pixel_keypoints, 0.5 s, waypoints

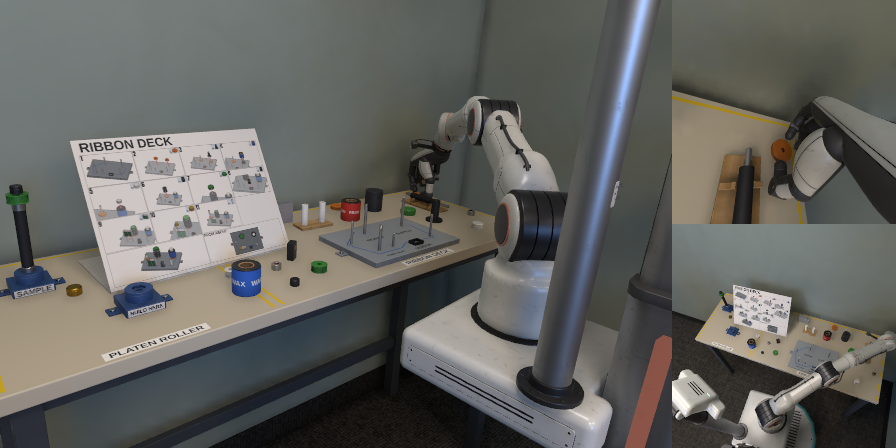R 283 -97 1731, -5 94 35, -25 -35 90, 28, tips 23 32 154, 23 101 156, 9 62 105, -14 57 93, -30 56 84. Base. Camera 450, 5 -95 -32

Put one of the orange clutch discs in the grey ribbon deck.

R585407501583462504578456498t500500500i500500500m500500500r500500500l500500501 B500500500
